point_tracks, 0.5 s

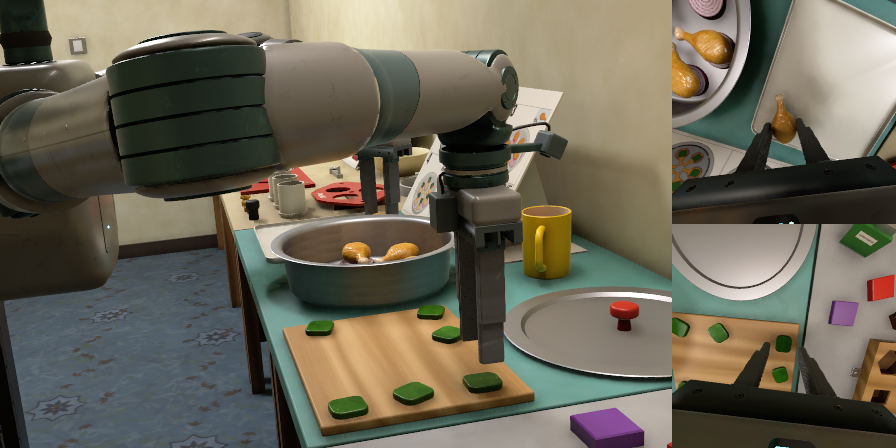R 151 120 832, 8 97 24, 15 23 -96, 52. L 84 -10 1468, 8 97 24, -65 -13 75, 44. Base. Camera 391, -7 -97 -24
0: (476.4, 226.4, 0.803)
1: (469.6, 326.2, 0.866)
2: (491.8, 351.3, 0.797)
10: (376.9, 152.5, 1.440)
11: (369.1, 215.1, 1.492)
12: (393.4, 219.5, 1.444)
base: (0.000, 0.000, 0.000)

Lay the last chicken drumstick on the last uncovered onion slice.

0: (476.0, 226.5, 0.803)
1: (469.4, 326.3, 0.866)
2: (491.5, 351.4, 0.797)
10: (355.3, 119.4, 1.357)
11: (343.2, 189.2, 1.393)
12: (377.7, 188.0, 1.379)
